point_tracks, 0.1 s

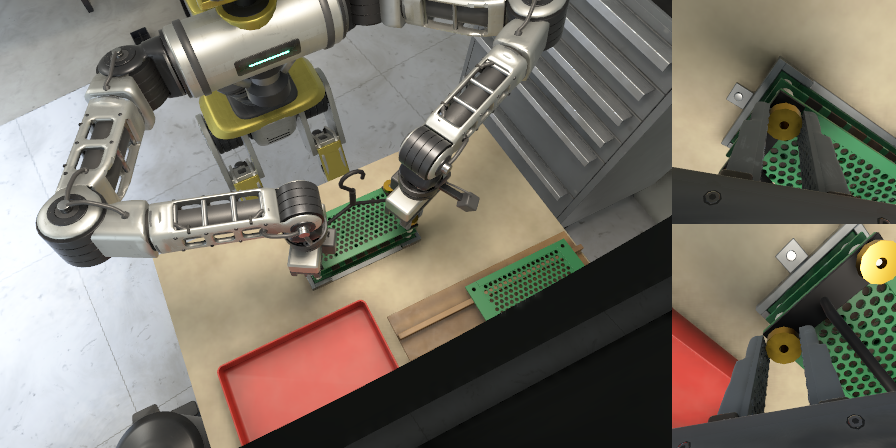R -40 66 814, 5 43 90, 9 -90 42, 25. L 140 -14 842, 5 42 90, -68 68 -28, 23. Base. Camera 850, -5 -43 -90
0: (305.5, 232.6, 0.706)
1: (311.6, 271.6, 0.805)
2: (314.3, 248.3, 0.824)
10: (417.5, 183.1, 0.734)
11: (403.0, 223.5, 0.836)
12: (417.6, 207.8, 0.848)
base: (0.000, 0.000, 0.000)

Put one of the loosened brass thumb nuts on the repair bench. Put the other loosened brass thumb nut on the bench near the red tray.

0: (305.3, 231.8, 0.703)
1: (311.9, 264.5, 0.807)
2: (313.6, 254.0, 0.816)
10: (417.7, 182.1, 0.731)
11: (406.9, 218.4, 0.837)
12: (414.0, 211.3, 0.842)
